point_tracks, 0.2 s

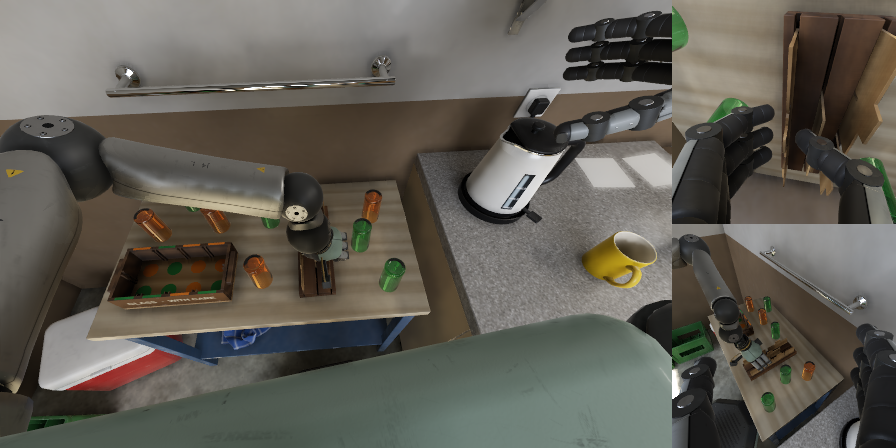R 263 -147 293, -79 -11 60, 45 -78 44, 126, tips 0 -75 145, 23 74 147, 0 74 147, -23 74 147. L -21 67 693, 11 23 97, -99 11 8, 20, tips 0 20 145, 23 -18 147, 0 -18 147, -23 -18 147. Base. Camera 707, 0 -55 -83
0: (775.5, 58.2, 0.220)
1: (574.6, 128.7, 0.261)
2: (582.1, 52.4, 0.325)
3: (0.000, -0.075, 0.145)
4: (0.023, 0.074, 0.147)
5: (0.000, 0.074, 0.147)
6: (-0.023, 0.074, 0.147)
10: (319.0, 241.3, 0.577)
11: (319.0, 250.0, 0.694)
12: (334.6, 248.4, 0.691)
13: (0.000, 0.020, 0.145)
14: (0.023, -0.018, 0.147)
15: (0.000, -0.018, 0.147)
16: (-0.023, -0.018, 0.147)
base: (0.000, 0.000, 0.000)

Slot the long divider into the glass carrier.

0: (774.8, 58.0, 0.221)
1: (574.0, 128.7, 0.261)
2: (581.7, 52.3, 0.325)
10: (319.7, 245.1, 0.588)
11: (321.2, 252.9, 0.706)
12: (333.3, 251.6, 0.703)
13: (0.000, 0.016, 0.145)
14: (0.023, -0.013, 0.147)
15: (0.000, -0.013, 0.147)
16: (-0.023, -0.013, 0.147)
base: (0.000, 0.000, 0.001)
